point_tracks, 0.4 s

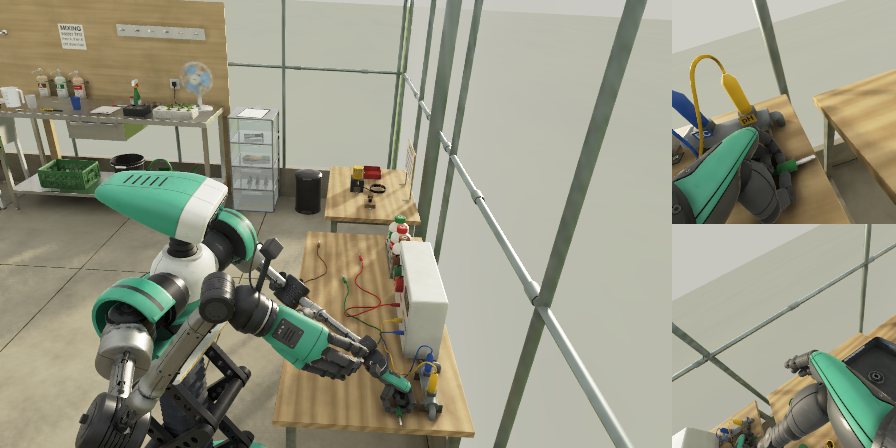R -2 187 796, 46 22 86, 72 48 -50, 96, tips 15 -12 123, 21 106 124, 4 106 125, -13 107 122, -28 104 102. L 185 562 1374, -1 100 9, -100 -1 -6, 1, tips 18 -35 105, 19 -58 107, 7 -44 66, -10 -40 59, -21 -40 53. Base. Camera 1111, 5 -89 -45
0: (297.1, 330.9, 0.692)
1: (310.6, 312.7, 0.825)
2: (359.4, 353.3, 0.766)
3: (0.015, -0.012, 0.123)
4: (0.021, 0.106, 0.124)
5: (0.004, 0.106, 0.125)
6: (-0.013, 0.107, 0.122)
7: (-0.028, 0.104, 0.102)
10: (398.6, 373.9, 1.363)
11: (394.1, 413.3, 1.373)
12: (401.2, 413.1, 1.375)
13: (0.018, -0.035, 0.105)
14: (0.019, -0.058, 0.107)
15: (0.007, -0.044, 0.066)
16: (-0.010, -0.040, 0.059)
17: (-0.021, -0.040, 0.053)
base: (0.000, 0.000, 0.000)

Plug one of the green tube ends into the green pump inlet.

0: (297.4, 331.0, 0.692)
1: (310.8, 312.8, 0.825)
2: (359.6, 353.4, 0.767)
10: (398.0, 367.0, 1.360)
11: (393.8, 406.6, 1.370)
12: (400.6, 406.4, 1.372)
13: (0.019, -0.049, 0.098)
14: (0.022, -0.043, 0.099)
15: (0.007, -0.045, 0.063)
16: (-0.010, -0.041, 0.057)
17: (-0.021, -0.042, 0.051)
